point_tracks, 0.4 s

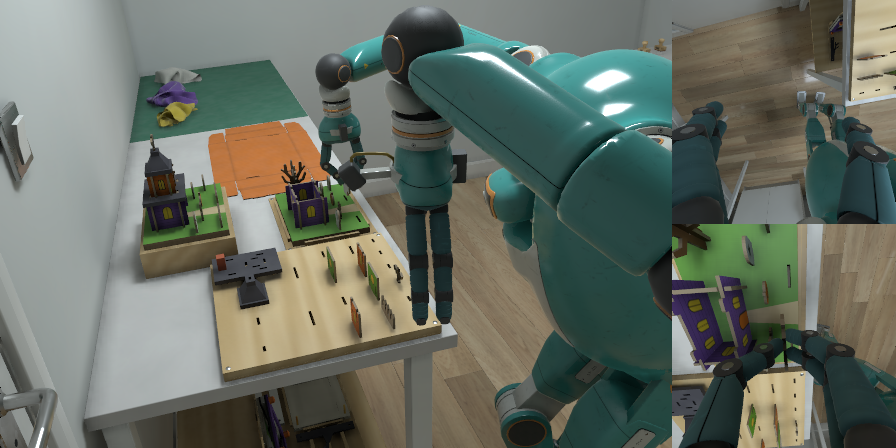R 19 -102 1323, 11 87 48, 97 -20 15, 0, tips 0 -8 145, 12 8 147, -12 9 146. L 94 47 650, 7 87 48, 1 -48 88, 126, tips 0 75 145, 12 -74 147, -12 -74 147. Base. Camera 631, -7 -88 -48
0: (338.1, 124.6, 1.265)
1: (339.3, 177.4, 1.321)
2: (348.1, 175.7, 1.324)
3: (0.000, -0.008, 0.145)
4: (0.012, 0.008, 0.147)
5: (-0.012, 0.009, 0.146)
10: (421.9, 164.5, 0.593)
11: (415.0, 233.0, 0.714)
12: (431.1, 307.5, 0.586)
13: (0.000, 0.075, 0.145)
14: (0.012, -0.074, 0.147)
15: (-0.012, -0.074, 0.147)
base: (0.000, 0.000, 0.000)

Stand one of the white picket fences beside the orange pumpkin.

0: (336.6, 123.7, 1.329)
1: (338.4, 173.9, 1.386)
2: (346.8, 172.2, 1.388)
3: (0.000, 0.001, 0.142)
4: (0.012, 0.001, 0.144)
5: (-0.012, 0.002, 0.143)
10: (421.9, 164.3, 0.593)
11: (415.0, 233.0, 0.714)
12: (431.1, 307.3, 0.586)
